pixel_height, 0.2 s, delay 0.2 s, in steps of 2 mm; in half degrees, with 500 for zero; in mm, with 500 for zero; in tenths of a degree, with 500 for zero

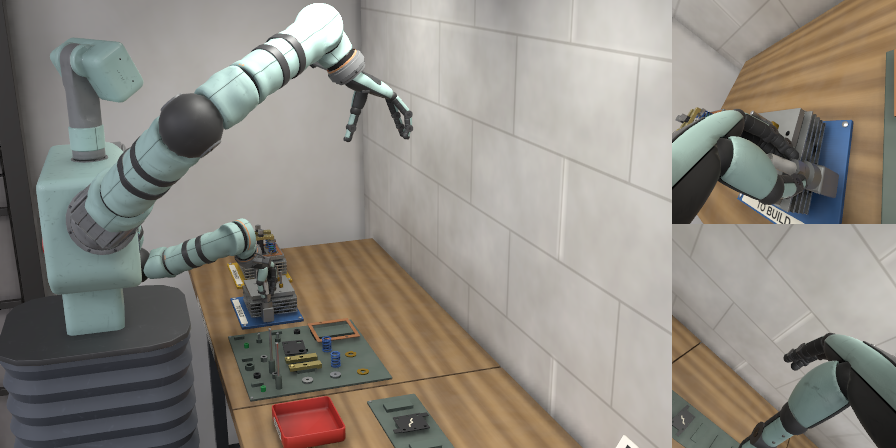R 61 292 1412, 0 100 0, 97 0 24, 81, tips 13 -10 103, 18 89 104, 3 90 105. L -195 795 1939, 0 100 0, -42 0 -91, 14, tips 13 -25 104, 20 -52 105, 5 -51 105. Base. Camera 1756, -1 30 95, 100 3 0

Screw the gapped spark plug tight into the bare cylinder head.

R375133732 L266292481500581500486t500489497i499505498m499506497 B500500500
